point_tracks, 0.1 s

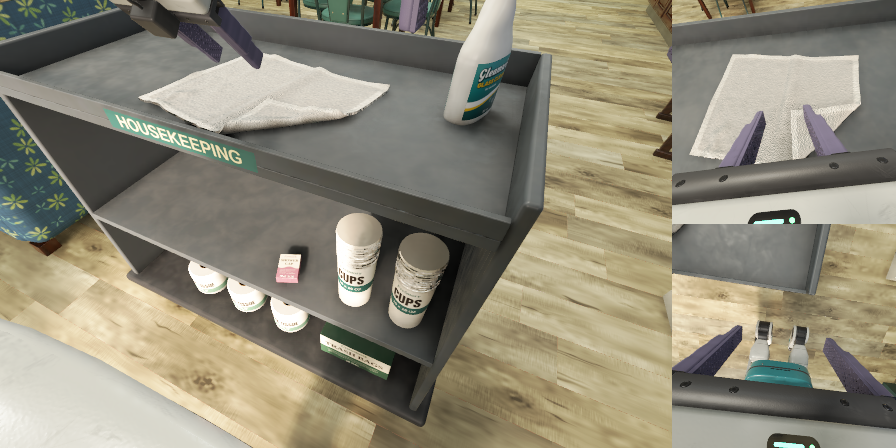R 111 -110 176, 0 69 72, 90 31 -30, 128. L -152 -254 489, 25 1 97, 94 26 -24, 60. Camera 1140, 0 -69 -72
0: (740.8, -483.5, 0.090)
1: (407.8, 2.8, 0.198)
2: (712.1, 38.1, 0.154)
10: (175.1, -1.0, 0.373)
11: (256.5, 56.6, 0.479)
12: (210.4, 49.6, 0.499)

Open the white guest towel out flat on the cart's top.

10: (179.8, 3.7, 0.378)
11: (257.5, 59.4, 0.485)
12: (216.0, 52.8, 0.503)
